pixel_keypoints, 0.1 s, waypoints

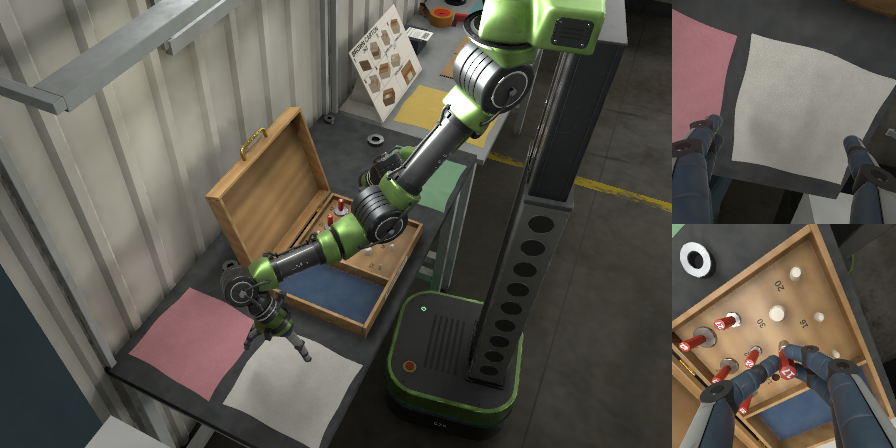R 101 -21 1707, 1 69 73, 62 57 -54, 5, tips 0 -12 144, 12 8 146, -12 12 146. L -141 302 1440, 0 69 73, 96 20 -20, 126, tips 0 75 145, 12 -74 147, -12 -74 147. Base. Camera 1357, 0 -69 -73

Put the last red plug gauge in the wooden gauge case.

R517449490514494489518498492t500513494i500489495m500489495 L437643500470696500413674500
